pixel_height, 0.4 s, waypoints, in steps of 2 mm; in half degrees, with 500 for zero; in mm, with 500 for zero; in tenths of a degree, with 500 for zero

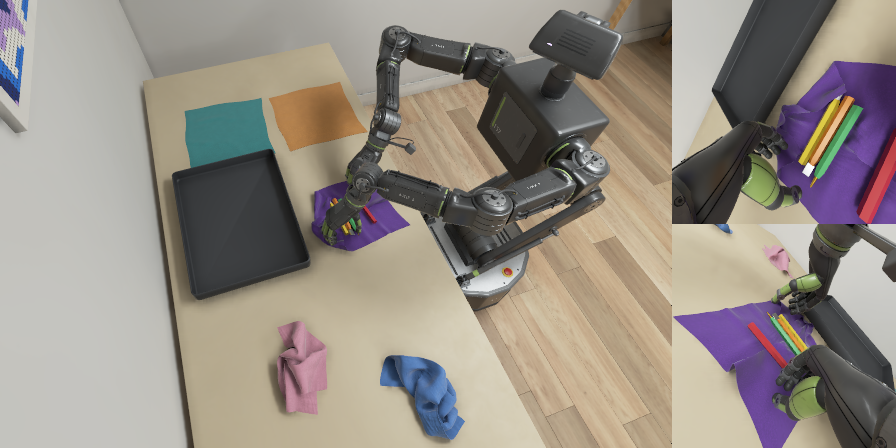R 96 1040 774, 1 100 -2, -66 -1 -75, 10, tips 15 34 125, 21 59 125, 4 59 125, -13 60 121, -27 62 109. L 33 1016 596, 26 95 -18, 96 -25 8, 56, tips 15 -11 125, 21 -82 125, 4 -82 125, -13 -83 122, -28 -85 109. Base. Camera 1835, 0 85 52, 100 0 0

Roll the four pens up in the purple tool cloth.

R364187396500500500501t501499500i500500500m500500500r500501500l500500500 L348231404500500500500t501501500i500500500m500500500r500500500l500500500 B500500500
